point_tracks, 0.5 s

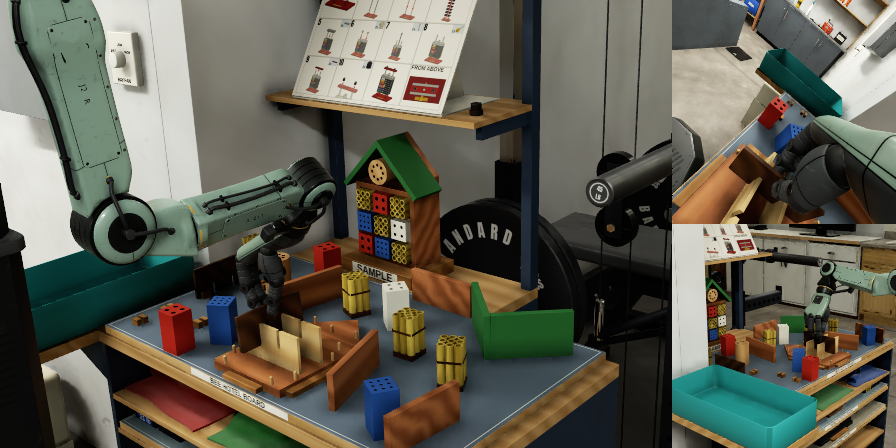R -123 146 1630, 11 95 28, -75 -10 65, 0, tips 19 45 148, 30 65 149, 7 64 150, -14 52 67. Base. Camera 1473, -6 -95 -32
0: (257.1, 241.1, 1.596)
1: (270.2, 305.8, 1.624)
2: (262.3, 304.0, 1.637)
3: (0.019, 0.045, 0.148)
4: (0.030, 0.065, 0.149)
5: (0.007, 0.064, 0.150)
6: (-0.014, 0.052, 0.067)
base: (0.000, 0.000, 0.000)

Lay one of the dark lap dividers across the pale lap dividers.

0: (262.3, 245.0, 1.589)
1: (271.9, 309.2, 1.623)
2: (263.9, 306.6, 1.636)
3: (0.021, 0.070, 0.138)
4: (0.028, 0.054, 0.145)
5: (0.007, 0.049, 0.142)
